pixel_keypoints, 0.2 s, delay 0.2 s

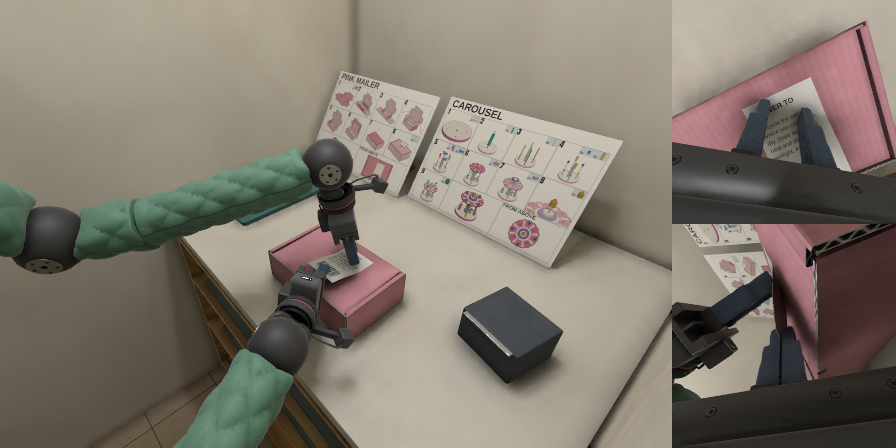R -25 93 718, 28 -41 87, -13 88 46, 0. L 34 59 767, 23 78 58, 6 58 -81, 30. Base. Camera 589, -3 -81 -58

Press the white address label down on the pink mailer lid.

R464627500487566502485575498 L502475507517557507514533506 B500500500
